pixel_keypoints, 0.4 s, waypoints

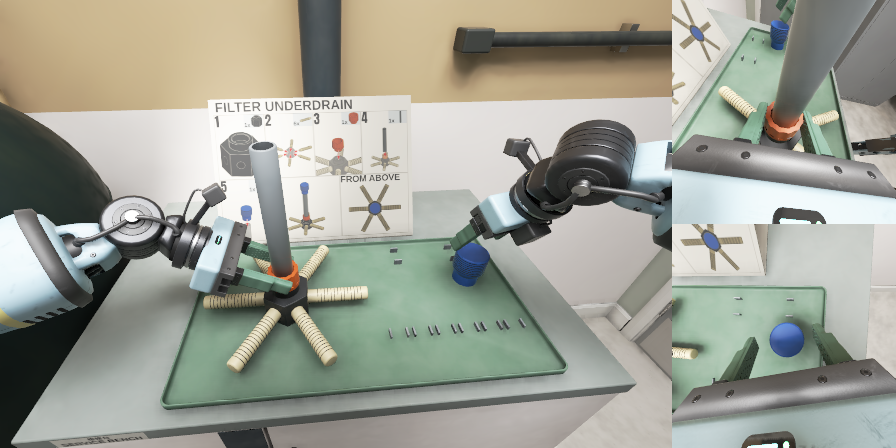R 243 22 516, -16 43 89, 94 -20 26, 76. L -81 76 470, 88 33 34, 8 60 -80, 45. Base. Head -6 37. Camera 431, 0 -80 -60

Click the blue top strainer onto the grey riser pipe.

R689473509617531509660514506 L368536500446593505448552497
